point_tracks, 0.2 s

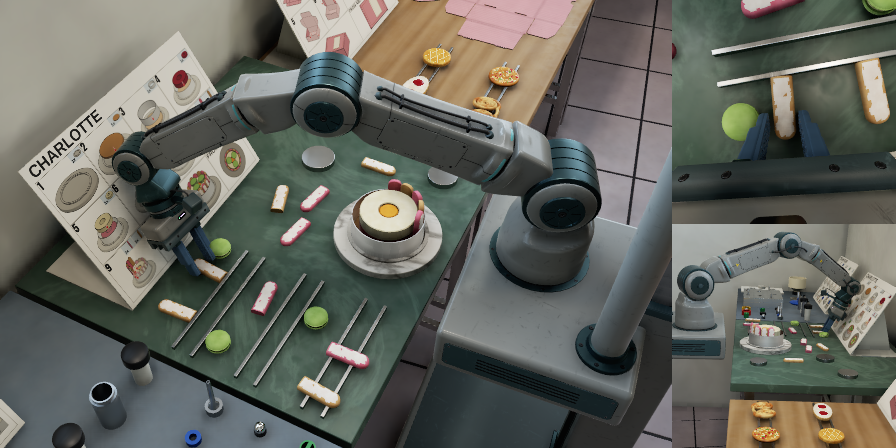R -241 67 1362, 35 78 52, -53 63 -57, 31. Base. Camera 1065, -1 -67 -74
0: (168.0, 207.7, 1.299)
1: (208.5, 251.4, 1.376)
2: (190.2, 270.3, 1.347)
base: (0.000, 0.000, 0.000)

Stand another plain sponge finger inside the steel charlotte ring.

0: (168.0, 207.8, 1.299)
1: (206.7, 253.2, 1.374)
2: (192.0, 268.5, 1.350)
